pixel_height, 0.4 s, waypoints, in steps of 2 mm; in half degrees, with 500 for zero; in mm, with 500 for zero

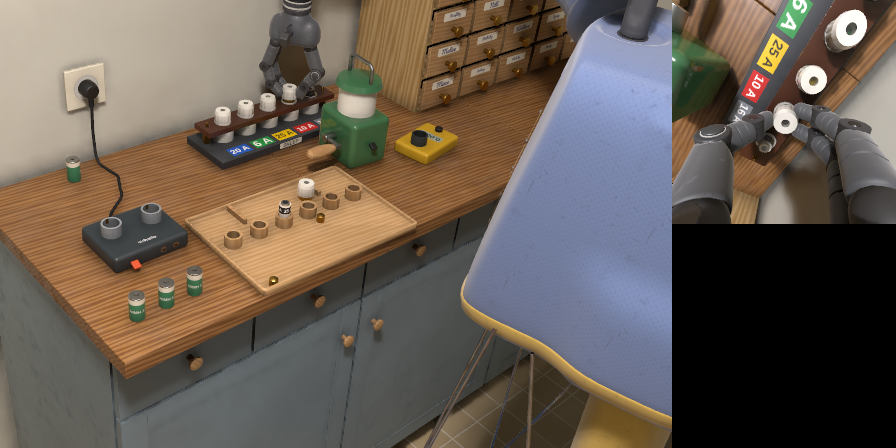R -19 863 1750, -1 100 0, -95 -1 32, 22, tips 0 -24 176, 15 21 178, -15 21 178. Camera 1817, 5 57 82, 100 -9 0

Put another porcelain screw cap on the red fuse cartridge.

R289086477500516500485t500517493i500488495m500487496
